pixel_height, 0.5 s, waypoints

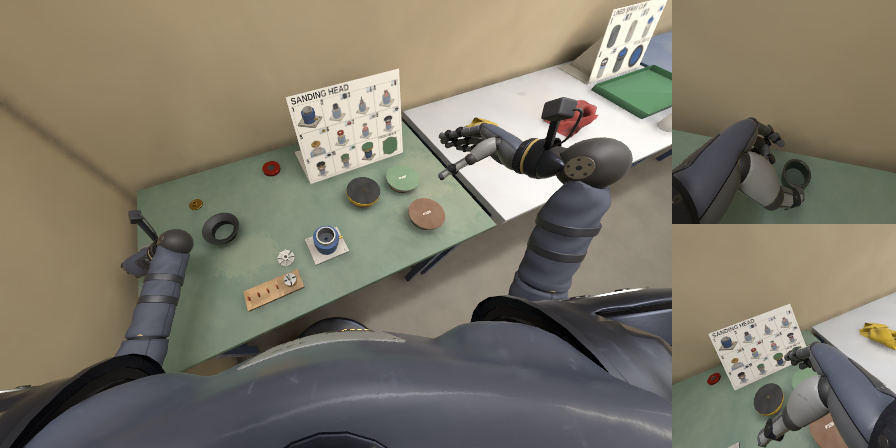R 238 355 372, -74 65 19, 24 -1 97, 96, tips 15 -12 123, 21 106 124, 4 106 125, -13 107 122, -28 104 102. L -575 634 247, -53 71 47, 67 0 75, 44, tips 15 -7 124, 15 -87 126, 6 -44 75, -10 -40 66, -21 -39 60. Base. Camera 690, 0 87 49, 100 0 0

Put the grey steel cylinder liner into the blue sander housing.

R444154336 L149253026500500500495t500496500i500503500m500500500r499500500l500500500 B500500500
